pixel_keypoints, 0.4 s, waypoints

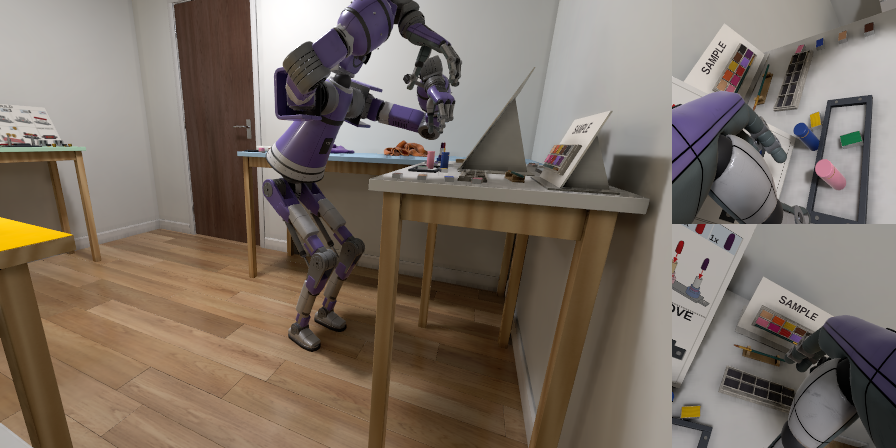R 245 -359 797, -3 97 26, 78 18 -60, 96, tips 15 -12 123, 21 106 124, 4 106 125, -13 107 122. L 317 -301 993, -2 96 26, -22 -26 94, 30, tips 15 -16 124, 15 -78 125, 6 -44 74, -10 -40 66. Base. Camera 929, 2 -97 -26

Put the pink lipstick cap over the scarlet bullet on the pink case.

R599210500 L600315476591376481601376471t500500500m500500500r500500500 B500500500
